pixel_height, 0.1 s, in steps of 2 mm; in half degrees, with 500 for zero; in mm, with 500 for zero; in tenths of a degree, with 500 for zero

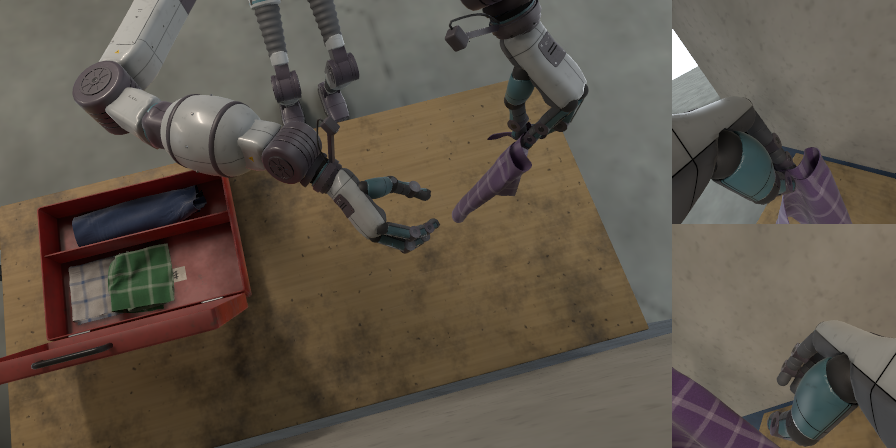R 124 841 283, 93 34 11, 12 0 -99, 37, tips 21 30 153, 30 87 154, 6 87 154. L 270 706 360, 1 97 -25, -85 14 50, 0, tips 21 -47 154, 31 -63 155, 7 -58 153. Base. Camera 2020, -3 96 29, 100 4 0

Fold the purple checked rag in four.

R423209589500500500499t500500500i500500500m500500500 L527132657t505465485i497524489m500508495 B500500500
